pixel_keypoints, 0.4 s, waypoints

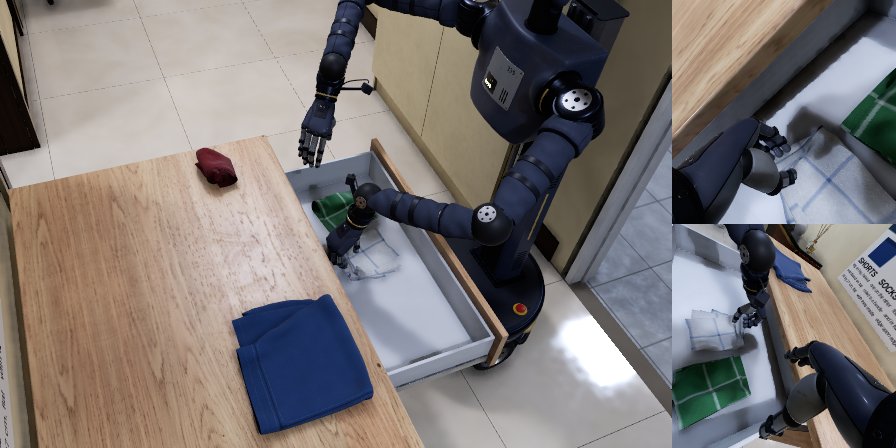R -38 -201 1776, -7 67 74, -30 69 -66, 96, tips 15 -12 123, 21 104 125, 4 106 126, -12 107 122, -28 104 102. L 32 77 1752, 27 55 79, 91 -42 -2, 25, tips 15 -27 125, 21 -67 126, 4 -67 125, -13 -66 122, -28 -69 109. Base. Camera 2046, 6 -67 -74

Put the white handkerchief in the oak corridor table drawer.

R488336500t500500500i500502499m500500500r500500500l500500501 L524491458531538458516536458t501499500m500500500r500500500l501500500 B500500500
